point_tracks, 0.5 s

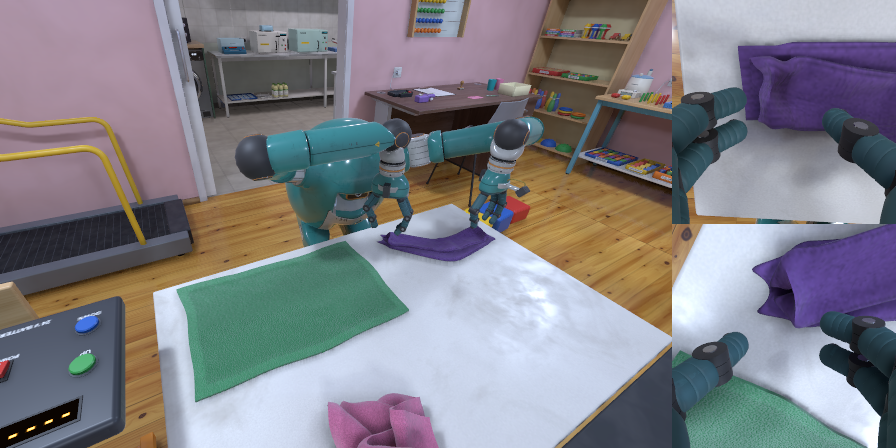R 132 3 828, 1 84 54, 93 19 -32, 46, tips 0 -32 146, 12 31 147, -12 31 147. L 400 -11 872, -5 85 53, -84 25 -49, 48, tips 0 34 145, 12 -32 147, -12 -32 147. Base. Camera 1279, 3 -83 -55
0: (389.6, 181.9, 0.763)
1: (373.4, 221.6, 0.838)
2: (398.1, 226.5, 0.817)
3: (0.000, -0.032, 0.146)
4: (0.012, 0.031, 0.147)
5: (-0.012, 0.031, 0.147)
10: (495.0, 178.5, 0.808)
11: (473.4, 222.1, 0.855)
12: (488.6, 215.9, 0.888)
13: (0.000, 0.034, 0.145)
14: (0.012, -0.032, 0.147)
15: (-0.012, -0.032, 0.147)
base: (0.000, 0.000, 0.000)

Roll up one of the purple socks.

0: (356.1, 185.5, 0.683)
1: (341.1, 230.1, 0.754)
2: (369.2, 233.1, 0.742)
5: (-0.012, 0.032, 0.147)
10: (448.7, 175.5, 0.792)
11: (428.7, 218.4, 0.850)
12: (453.2, 216.2, 0.858)
